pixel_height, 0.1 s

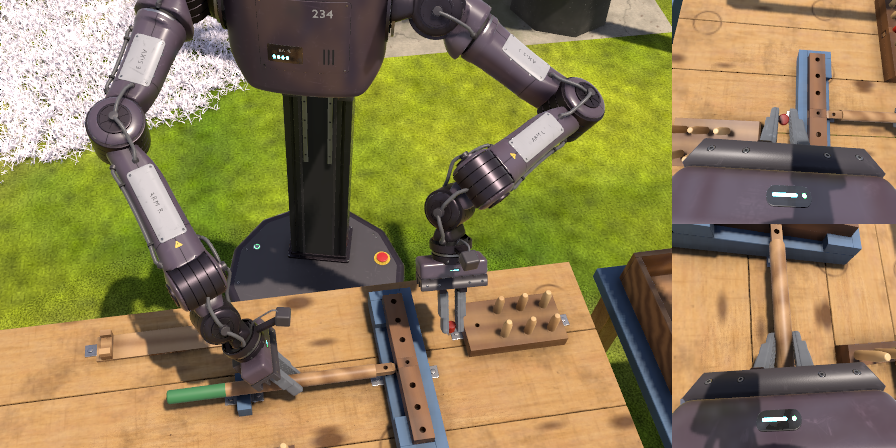R -57 1209 561, 57 81 -13, 14 -26 -96, 23. L 213 1118 625, 7 80 -60, -99 0 -12, 14. Camera 1250, 1 80 60, 100 -1 0

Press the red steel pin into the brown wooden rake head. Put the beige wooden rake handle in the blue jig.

R297379043500500500477 L449324132500500500486
